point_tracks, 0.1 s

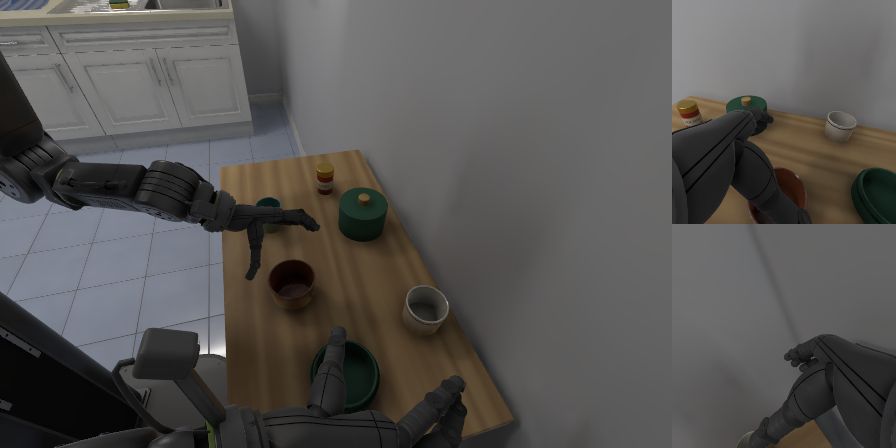R 45 112 255, 46 -28 84, 88 30 -38, 81, tips 13 -10 103, 18 89 104, 3 90 105, -11 90 102, -24 88 86. L -79 52 522, 48 85 22, -67 52 -53, 81, tips 12 31 89, 18 -110 90, 3 -110 91, -11 -111 88, -26 -104 71. Camera 543, 3 -69 -72
0: (314.8, 520.9, 0.154)
1: (336.2, 334.7, 0.274)
2: (454.0, 392.4, 0.236)
3: (0.013, -0.010, 0.103)
4: (0.018, 0.089, 0.104)
5: (0.003, 0.090, 0.105)
6: (-0.011, 0.090, 0.102)
7: (-0.024, 0.088, 0.086)
10: (248.0, 191.5, 0.495)
11: (263.4, 272.7, 0.496)
12: (309.0, 237.8, 0.549)
13: (0.012, 0.031, 0.089)
14: (0.018, -0.110, 0.090)
15: (0.003, -0.110, 0.091)
16: (-0.011, -0.111, 0.088)
17: (-0.026, -0.104, 0.071)

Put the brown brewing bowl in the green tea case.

0: (316.2, 521.3, 0.154)
1: (337.0, 335.0, 0.274)
2: (454.8, 392.7, 0.236)
10: (248.5, 191.8, 0.495)
11: (264.0, 272.9, 0.496)
12: (309.4, 238.0, 0.549)
14: (0.018, -0.108, 0.091)
15: (0.003, -0.109, 0.092)
16: (-0.011, -0.110, 0.089)
17: (-0.025, -0.103, 0.072)
